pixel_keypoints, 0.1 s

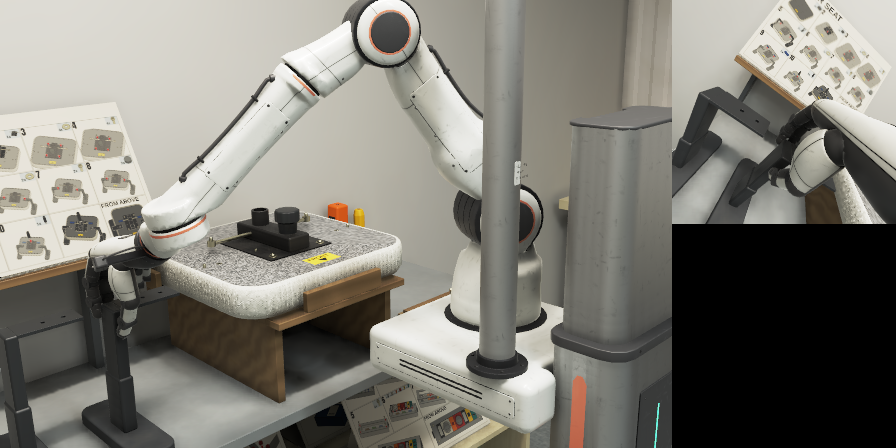R -384 159 1354, -17 87 47, -65 -46 61, 46, tips 21 31 176, 34 98 178, 9 98 177, -14 59 81, -30 58 74. Base. Camera 748, -3 -96 -27

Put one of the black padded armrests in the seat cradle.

R283534502287633506273611499t504540488i497479494m499481493r499501498l500500500 B500500500
